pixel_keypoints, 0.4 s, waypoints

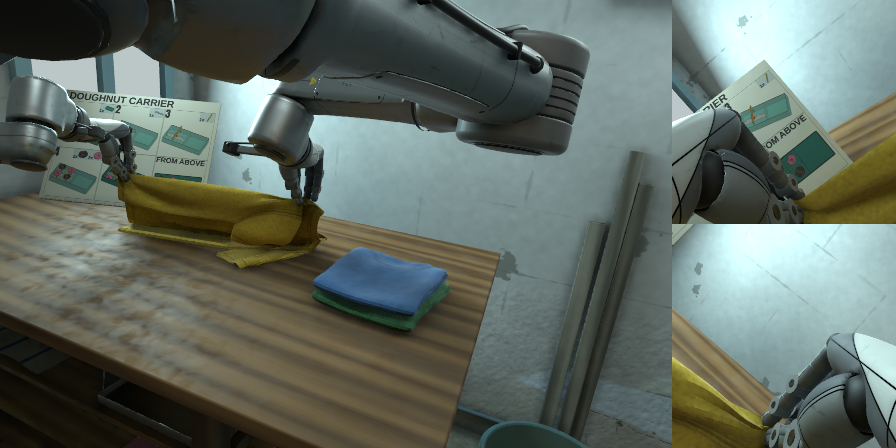R -68 -55 860, 2 74 67, 22 -66 72, 0, tips 17 41 134, 27 53 135, 5 53 136, -11 51 131. L -432 -108 928, 2 74 67, -23 66 -72, 0, tips 17 -40 135, 25 -53 135, 7 -54 135, -11 -51 132. Camera 344, 8 -95 -30

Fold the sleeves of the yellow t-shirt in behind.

R454395481458480483461470483t505537481i492478489m500488494r500500500 L264361483282442484289434484t505461481i494521489m499509494r500500500
